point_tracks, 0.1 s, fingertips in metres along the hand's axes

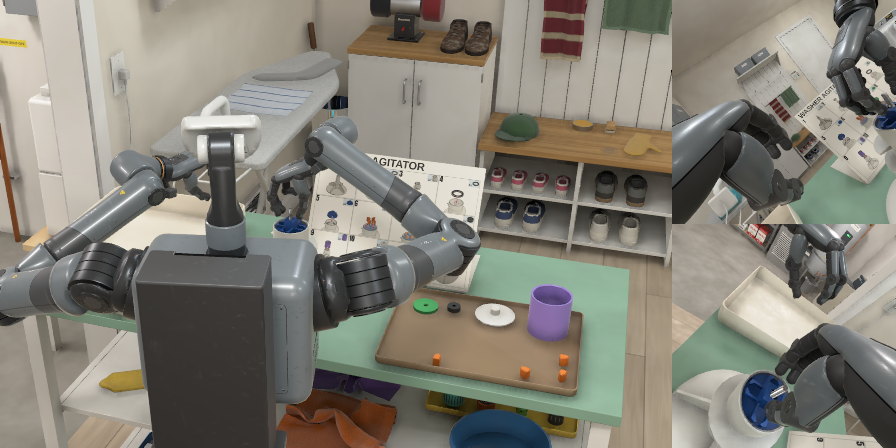R -103 -29 2019, -2 89 46, -91 -21 36, 32, tips 17 22 124, 26 71 125, 6 71 125, -13 40 66. L -277 -86 2045, 39 52 76, -55 79 -26, 36, tips 17 -20 123, 26 -73 124, 6 -73 124, -15 -73 121. Base. Camera 1161, 1 -89 -46
0: (288.4, 160.1, 1.963)
1: (299.1, 212.1, 2.009)
2: (278.2, 207.4, 2.028)
3 thumb: (0.017, 0.022, 0.124)
4 index: (0.026, 0.071, 0.125)
5 middle: (0.006, 0.071, 0.125)
6 ring: (-0.013, 0.040, 0.066)
10: (184.3, 154.0, 1.954)
11: (204.4, 194.6, 2.037)
12: (219.0, 175.3, 2.052)
13 thumb: (0.017, -0.020, 0.123)
14 index: (0.026, -0.073, 0.124)
15 middle: (0.006, -0.073, 0.124)
16 ring: (-0.015, -0.073, 0.121)
base: (0.000, 0.000, 0.000)

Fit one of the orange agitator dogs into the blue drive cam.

0: (288.5, 155.8, 1.959)
1: (299.2, 208.1, 2.005)
2: (278.3, 203.4, 2.024)
10: (184.3, 154.0, 1.953)
11: (204.4, 194.6, 2.037)
12: (219.0, 175.3, 2.052)
